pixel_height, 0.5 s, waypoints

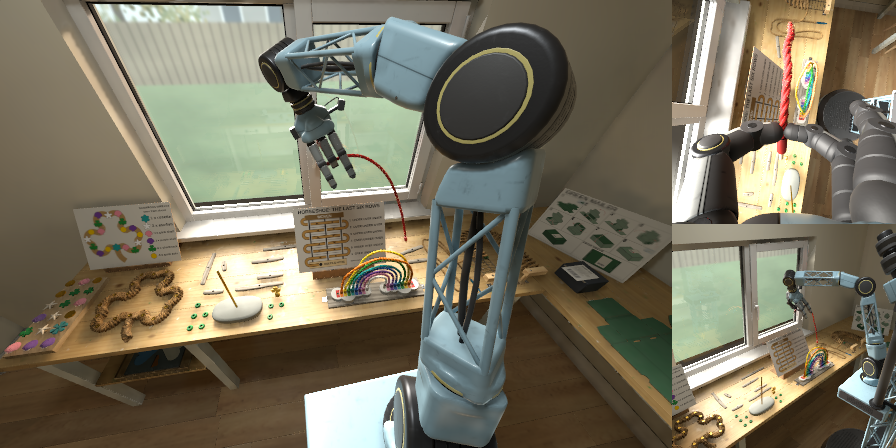R -9 306 662, 40 91 14, 26 3 -97, 0, tips 0 -13 157, 30 95 176, 0 10 161, -30 94 176. Base. Camera 905, 0 65 76, 100 0 0

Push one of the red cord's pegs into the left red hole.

R356213428507473476500t500516490i500500500m500474481r500501500 B500500500
